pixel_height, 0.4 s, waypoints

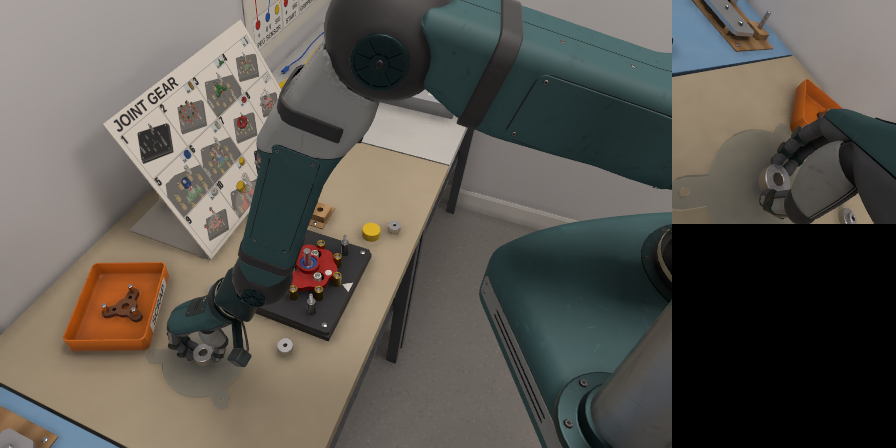R -203 709 409, 0 100 0, -97 0 23, 25, tips 15 28 124, 24 67 125, 6 68 125. Base. Camera 733, 0 72 70, 100 -1 0

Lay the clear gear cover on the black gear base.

R200346039500500500485t501509498i499495499m500496499 B500500500
